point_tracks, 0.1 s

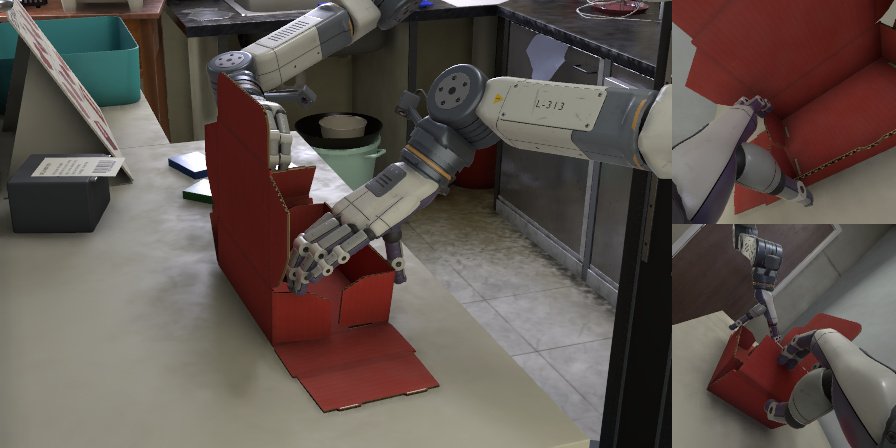R -86 -60 1256, 8 93 -35, 30 -35 -89, 48, tips 15 16 124, 24 78 125, 7 79 125, -10 40 66, -21 39 60. L 27 61 1072, -6 91 40, 91 -11 40, 96, tips 19 2 126, 21 -130 107, 4 -130 108, -13 -131 105, -31 -125 83. Base. Camera 1311, 0 -92 -39
0: (263.5, 93.9, 1.297)
1: (262.4, 186.7, 1.286)
2: (275.0, 165.8, 1.225)
3: (0.015, 0.016, 0.124)
4: (0.024, 0.078, 0.125)
5: (0.007, 0.079, 0.125)
6: (-0.010, 0.040, 0.066)
7: (-0.021, 0.039, 0.060)
10: (368.1, 176.5, 1.024)
11: (406.2, 271.5, 1.095)
12: (311.2, 285.3, 1.049)
13: (0.019, 0.002, 0.126)
14: (0.021, -0.130, 0.107)
15: (0.004, -0.130, 0.108)
16: (-0.013, -0.131, 0.105)
17: (-0.031, -0.125, 0.083)
base: (0.000, 0.000, 0.000)

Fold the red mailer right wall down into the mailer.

0: (262.5, 94.9, 1.297)
1: (261.4, 187.8, 1.285)
2: (273.9, 167.0, 1.225)
3: (0.015, 0.015, 0.124)
4: (0.023, 0.079, 0.125)
10: (366.2, 183.2, 1.024)
11: (408.0, 275.3, 1.096)
12: (313.1, 293.0, 1.052)
13: (0.007, 0.012, 0.121)
15: (0.005, -0.120, 0.114)
16: (-0.013, -0.131, 0.104)
17: (-0.030, -0.125, 0.084)
